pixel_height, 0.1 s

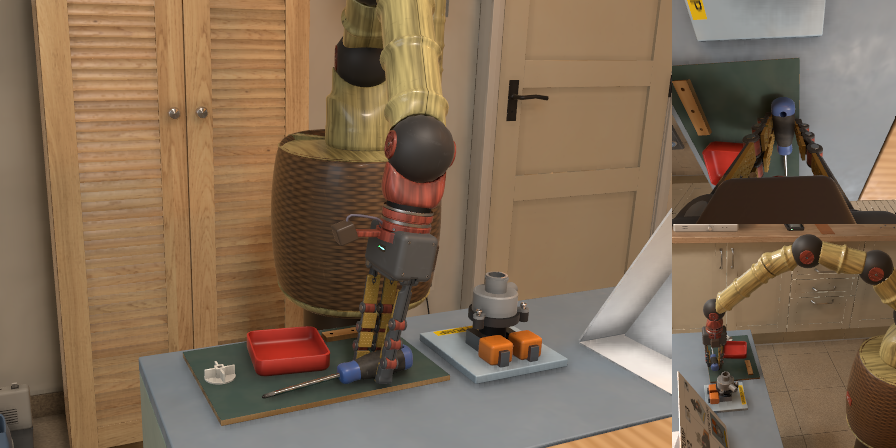R 62 412 871, -16 99 -6, 39 0 -92, 31. Base. Camera 445, 0 26 97, 100 -2 0

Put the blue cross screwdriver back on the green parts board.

R377360033500500500521 B500500500
